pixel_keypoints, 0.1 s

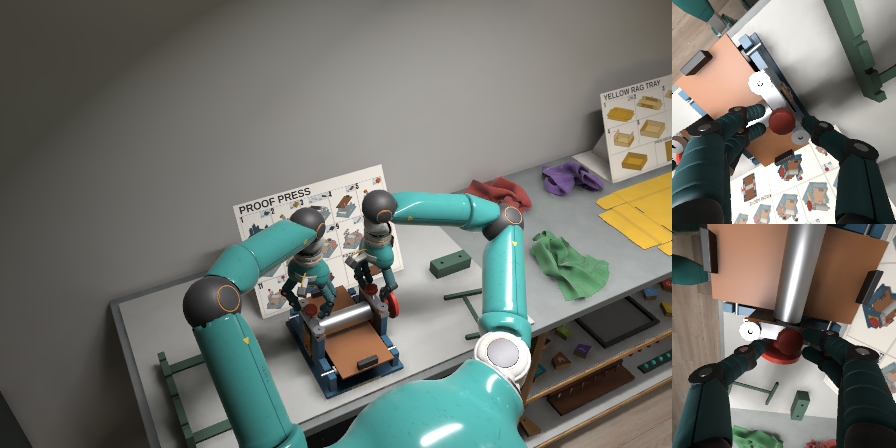R 89 145 1408, 0 77 64, -64 -49 59, 40, tips 0 -29 145, 12 28 147, -12 28 146. L -59 186 1357, 0 79 62, -98 -13 15, 40, tips 0 29 146, 12 -28 146, -12 -28 146. Base. Camera 1177, 0 -78 -63

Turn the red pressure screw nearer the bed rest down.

R539534502548595509528588494t500507500i500492500m500492500 L471565500462628492483620507t500492500i500507500m500507500 B500500500
